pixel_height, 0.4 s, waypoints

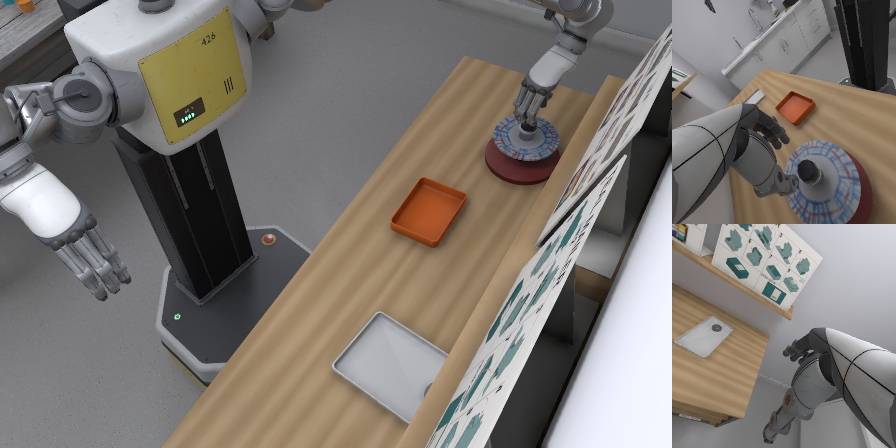R -378 690 511, 0 100 0, 73 0 -68, 104, tips 9 -10 133, 25 112 135, 7 113 135, -11 113 131. L 367 1013 1101, 0 100 -1, 75 1 66, 50, tips 13 -18 134, 25 -84 136, 6 -84 135, -11 -84 131. Base. Camera 1187, -6 78 62, 100 7 0

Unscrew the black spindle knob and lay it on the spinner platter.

R091253496 L534108163501506500501t500500500i500499500m500501500r500500500 B500500500
